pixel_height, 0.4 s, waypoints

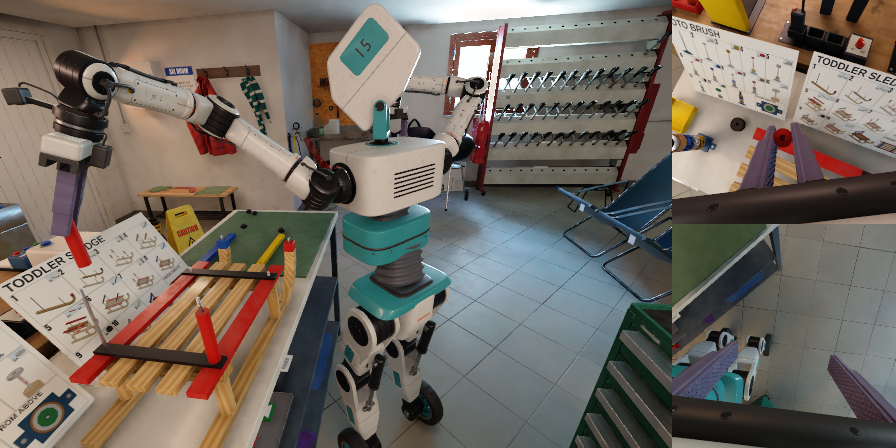R 225 236 1318, 0 100 0, 81 0 59, 128. L -488 198 494, -40 91 -14, -35 -1 94, 20. Base. Camera 602, -2 40 92, 100 4 0

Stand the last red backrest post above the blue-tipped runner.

R390147366 L056239393498500500480 B500500500
